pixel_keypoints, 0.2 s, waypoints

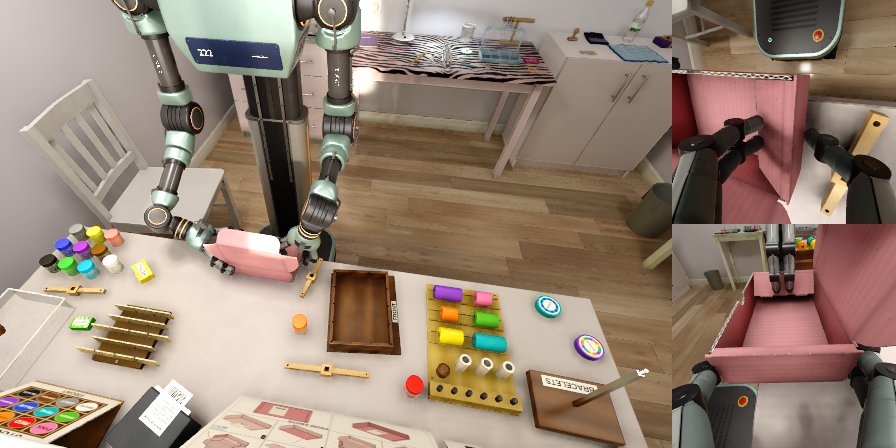R -298 83 989, 88 41 23, -17 73 -66, 115, tips 0 -66 146, 12 66 147, -12 66 147. L -125 102 962, -36 57 74, 91 39 15, 40, tips 0 29 146, 12 -28 147, -12 -28 147. Base. Camera 817, 1 -67 -74

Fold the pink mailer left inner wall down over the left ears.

R363515500408517495394564505t500518503i500484503m500486503 L467517502465556501448547504t500497500i500499500m500501500 B500500500
